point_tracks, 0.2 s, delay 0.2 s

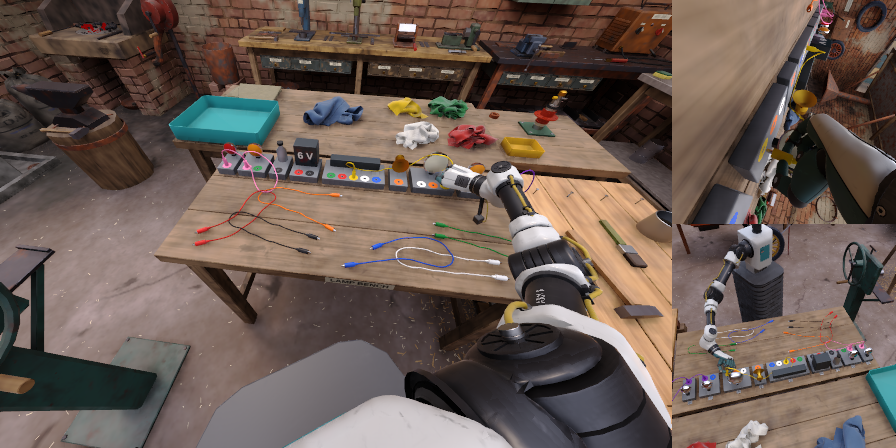R 417 -174 839, 20 -38 90, -97 -22 12, 2, tips 18 34 106, 18 57 108, 6 45 62, -10 43 56, -22 42 50. Base. Camera 1391, 2 -63 -78
0: (455.4, 183.5, 0.731)
1: (449.3, 177.2, 0.838)
2: (443.3, 176.0, 0.841)
3: (0.018, 0.034, 0.106)
4: (0.018, 0.057, 0.108)
5: (0.006, 0.045, 0.062)
6: (-0.010, 0.043, 0.056)
7: (-0.022, 0.042, 0.050)
base: (0.000, 0.000, 0.000)

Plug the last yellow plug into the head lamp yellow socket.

0: (454.3, 186.3, 0.737)
1: (448.2, 179.6, 0.844)
2: (442.7, 178.6, 0.847)
3: (0.019, 0.039, 0.104)
4: (0.020, 0.050, 0.104)
6: (-0.011, 0.043, 0.056)
